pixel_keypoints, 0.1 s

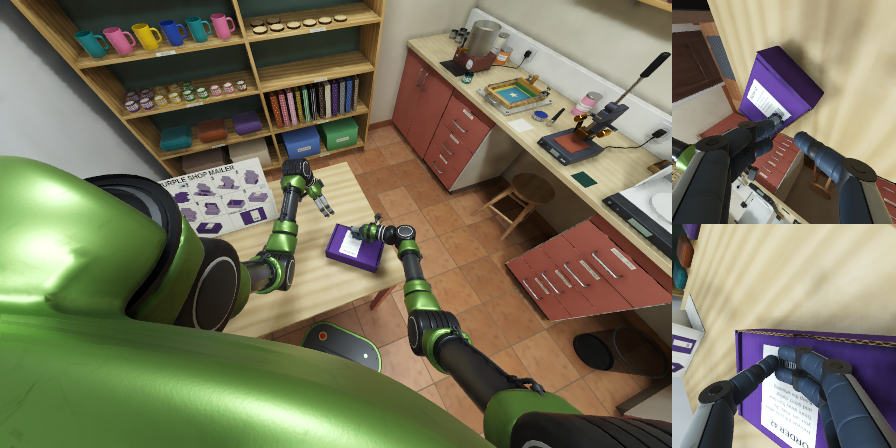R 86 44 977, -46 10 88, 82 43 38, 0, tips 0 -14 145, 12 2 145, -12 -3 142. L -30 -55 925, 50 72 47, -12 -48 87, 21, tips 0 20 145, 12 -19 146, -12 -19 147. Base. Camera 1747, 0 -50 -86

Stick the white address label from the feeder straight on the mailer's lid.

R534513507516514507519517506t500517490i500487493m500495497 L476444502491475507492483496t500500500i500500500m500500500 B500500500
